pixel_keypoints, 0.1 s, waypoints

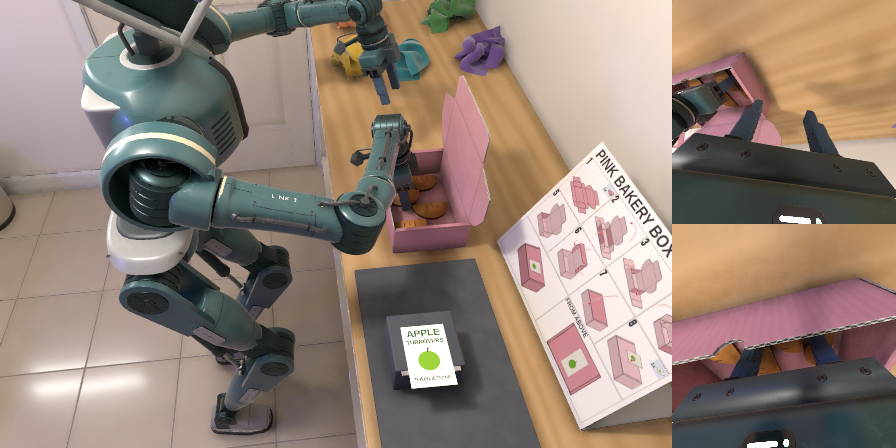R 158 -67 1257, 23 61 76, -11 -76 64, 58. L 128 -315 1268, 33 73 60, 42 -68 60, 58. Base. Camera 917, -3 -67 -74

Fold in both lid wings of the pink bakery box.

R557396490568468491561432491 L539231500 B500500500
